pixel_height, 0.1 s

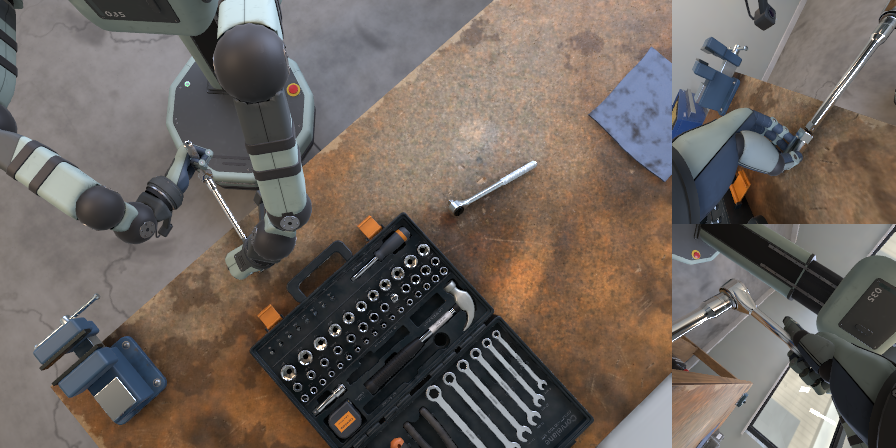R -212 888 220, 89 40 23, -28 9 95, 0, tips 54 81 66, 19 36 49, 4 36 44, -10 35 40. L -166 963 42, 15 99 6, 89 -16 43, 14, tips 13 -26 104, 18 -53 105, 3 -52 105, -10 -49 101. Camera 984, 0 99 11, 100 0 0

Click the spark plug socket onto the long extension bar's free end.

R220159096499495501500t500499501i500502498m500503500r500502500 L253255020500500500486t501484495i500508497m500504498r500502499
